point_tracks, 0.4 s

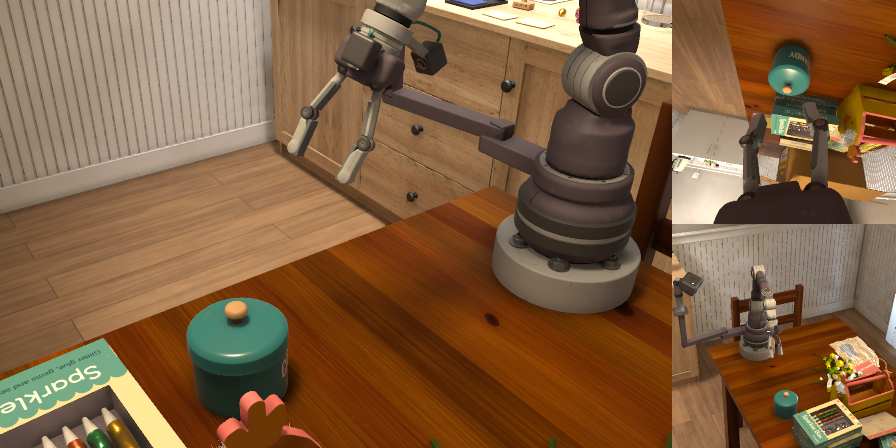R -9 -64 606, -44 86 24, 81 50 -30, 42. Camera 481, 1 -86 -51
0: (385.2, 28.3, 0.576)
1: (297.2, 136.7, 0.615)
2: (352.7, 168.7, 0.596)

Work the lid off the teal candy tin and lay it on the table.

0: (334.8, 142.1, 0.587)
1: (253.8, 239.8, 0.632)
2: (282.6, 273.7, 0.586)
